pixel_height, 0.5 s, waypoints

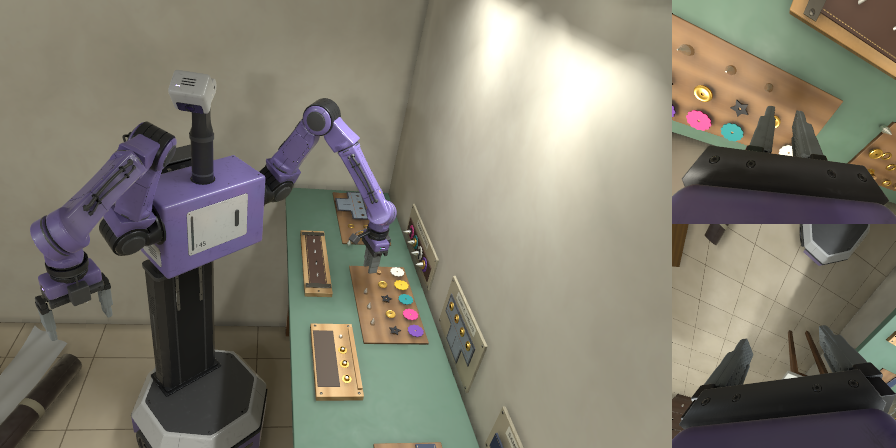R -413 764 720, 0 100 0, 72 0 69, 94. L 238 1004 1290, 0 100 -1, -36 1 93, 27. Base. Camera 1099, 7 55 83, 99 -12 0

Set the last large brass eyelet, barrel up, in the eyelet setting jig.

R079319336500500500500 L377229095501480500500 B500500500
